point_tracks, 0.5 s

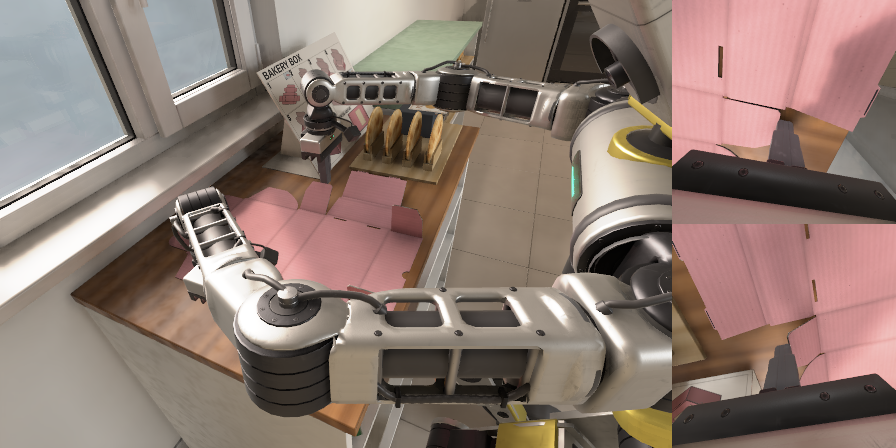R -25 -109 874, 6 77 63, -42 59 -69, 0. L -176 148 648, 5 79 62, -42 58 -70, 0. Base. Camera 525, -5 -78 -63
0: (320.3, 128.9, 0.799)
1: (326.4, 174.4, 0.881)
2: (322.6, 178.7, 0.867)
10: (217.6, 257.5, 0.574)
11: (230.6, 311.9, 0.641)
12: (237.6, 303.4, 0.655)
base: (0.000, 0.000, 0.000)

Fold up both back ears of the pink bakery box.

0: (309.5, 139.7, 0.764)
1: (315.2, 187.8, 0.842)
2: (311.0, 192.1, 0.827)
10: (218.4, 256.4, 0.575)
11: (231.8, 310.2, 0.643)
12: (238.8, 301.8, 0.657)
base: (0.000, 0.000, 0.001)
